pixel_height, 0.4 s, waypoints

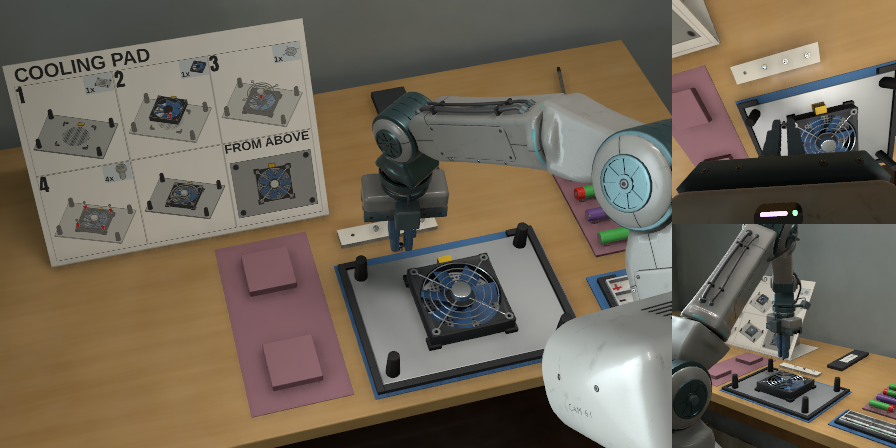R 82 1101 884, 0 100 0, 100 0 8, 8. Base. Camera 1181, -1 77 64, 100 1 0

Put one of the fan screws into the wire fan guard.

R413258063499437500492 B500500500
